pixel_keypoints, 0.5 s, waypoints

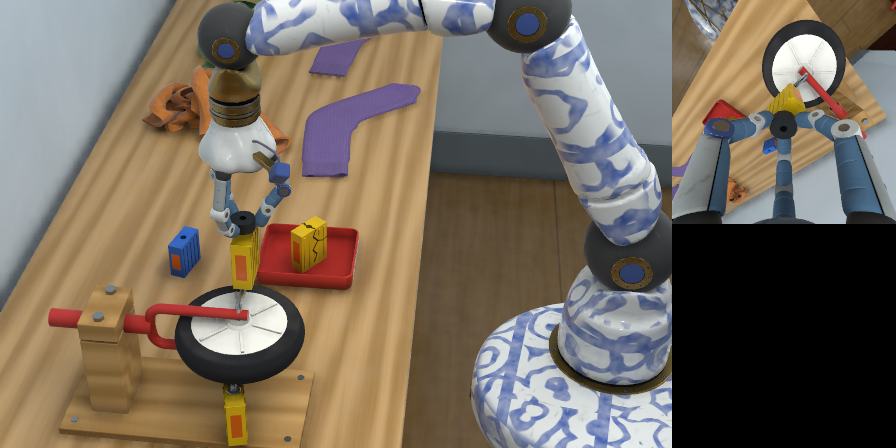R -118 -8 1400, 0 80 59, -99 7 -10, 26, tips 0 -22 146, 18 12 146, -16 10 147. Base. Camera 1091, 0 -81 -58

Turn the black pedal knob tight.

R402369498413500489400481507t500509496i492491495m513489492 B500500500
